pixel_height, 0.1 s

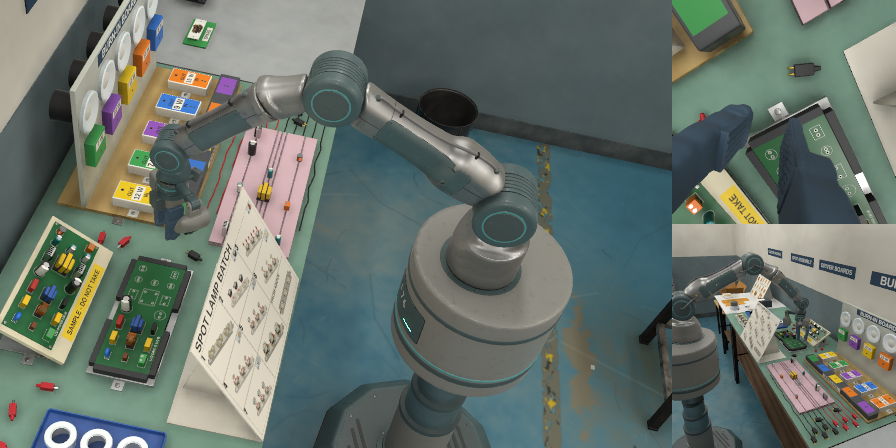R -152 1417 1252, 0 100 0, 59 0 -81, 28. Base. Camera 1523, 11 73 68, 99 -15 0

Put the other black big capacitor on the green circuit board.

R182214106500536500500
